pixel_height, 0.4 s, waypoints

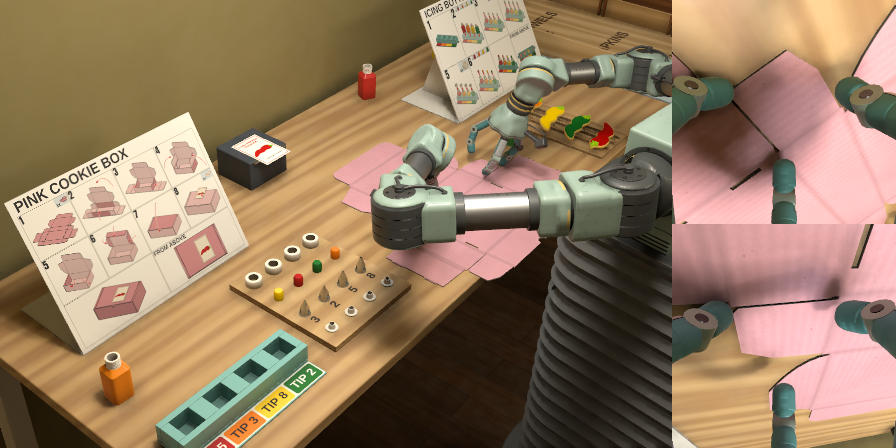R 366 1094 1762, -34 94 6, -89 -30 -36, 73, tips 0 -45 146, 39 22 147, -39 22 147. L 161 1095 1517, -12 94 32, -75 -30 59, 73, tips 0 45 147, 38 -22 146, -39 -22 147. Base. Camera 1123, 1 59 81, 100 -1 0

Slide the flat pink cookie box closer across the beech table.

R507167029500500500501t500500500i501500500m499500500 L427229028500500499502t500501500i502497500m499500500 B500499500
